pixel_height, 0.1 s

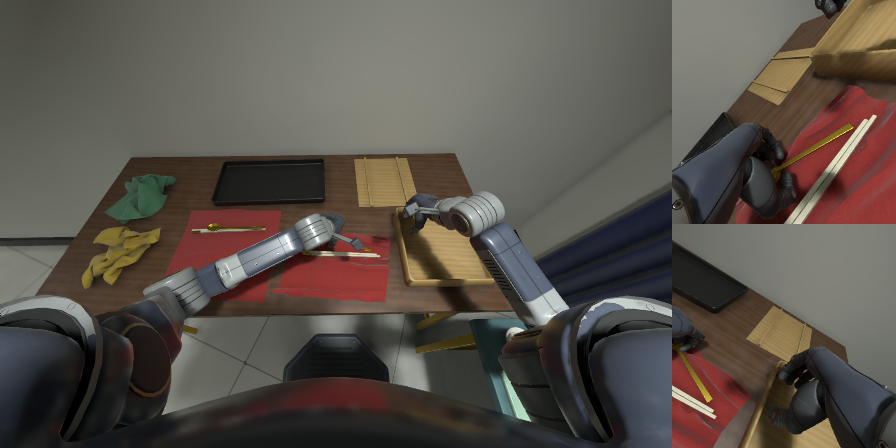R 212 541 352, -15 99 0, 1 0 100, 39, tips 15 20 125, 21 74 125, 4 74 125, -13 75 122, -27 76 110. L 1 646 357, 0 100 -1, -36 -1 -93, 10, tips 17 -29 107, 18 -65 108, 6 -43 75, -10 -40 66, -22 -39 60. Base. Head 0 57. Camera 673, 0 84 54, 100 0 0

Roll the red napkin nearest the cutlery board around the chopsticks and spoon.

R409221132500500500501t500500500i500499500m500499500r500500500l500500500 L338236023501505499501t500500500i500500500m500500500r500500500l500500500 B500500500
